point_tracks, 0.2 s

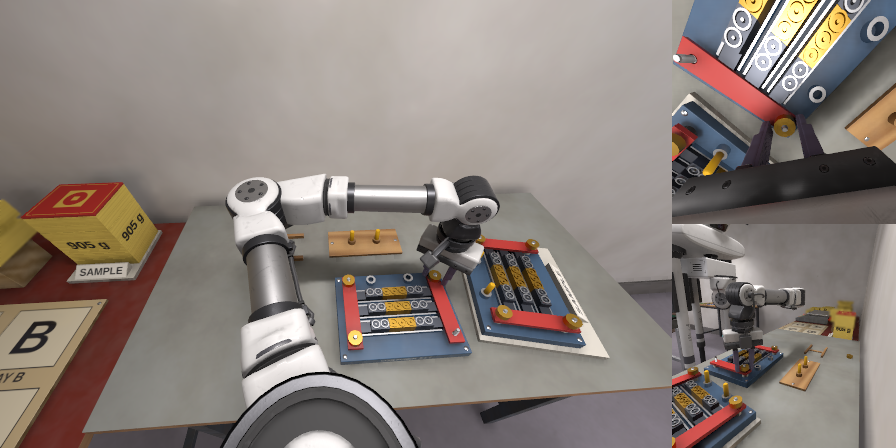R 230 117 584, 1 70 71, -81 -41 41, 34. Base. Camera 552, 0 -70 -71
0: (451.5, 239.9, 0.499)
1: (446.4, 279.7, 0.573)
2: (423.7, 268.3, 0.595)
base: (0.000, 0.000, 0.000)

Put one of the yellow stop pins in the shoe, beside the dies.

0: (453.7, 231.9, 0.485)
1: (446.7, 272.9, 0.561)
2: (426.3, 263.0, 0.580)
